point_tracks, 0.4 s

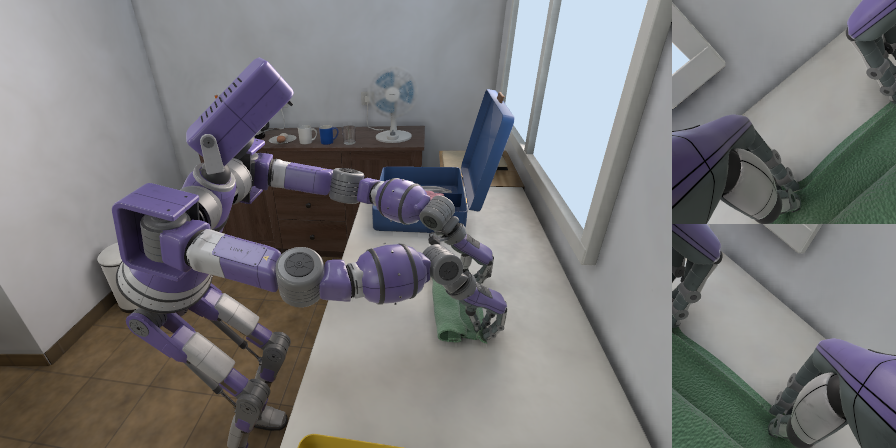R 341 238 898, 10 87 49, 99 -6 -9, 0, tips 15 36 125, 21 50 126, 3 50 125, -13 48 122. L 371 157 1036, 10 87 48, -94 -7 33, 0, tips 17 -37 125, 22 -51 126, 5 -47 124, -13 -47 122. Base. Camera 690, -7 -87 -49
0: (486.7, 284.8, 0.839)
1: (477.5, 325.7, 0.899)
2: (486.3, 325.4, 0.897)
3: (0.015, 0.036, 0.125)
4: (0.021, 0.050, 0.126)
5: (0.003, 0.050, 0.125)
6: (-0.013, 0.048, 0.122)
10: (477.3, 243.6, 0.978)
11: (469.8, 281.0, 1.040)
12: (477.7, 282.0, 1.033)
13: (0.017, -0.037, 0.125)
14: (0.022, -0.051, 0.126)
15: (0.005, -0.047, 0.124)
16: (-0.013, -0.047, 0.122)
base: (0.000, 0.000, 0.000)

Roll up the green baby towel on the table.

0: (486.8, 286.0, 0.840)
1: (477.4, 326.9, 0.899)
2: (486.2, 326.6, 0.898)
3: (0.020, 0.074, 0.105)
4: (0.019, 0.027, 0.113)
5: (0.005, 0.039, 0.120)
10: (477.2, 244.5, 0.980)
11: (469.5, 281.7, 1.041)
12: (477.4, 282.7, 1.035)
13: (0.020, -0.074, 0.105)
14: (0.019, -0.028, 0.114)
15: (0.005, -0.039, 0.120)
16: (-0.013, -0.048, 0.122)
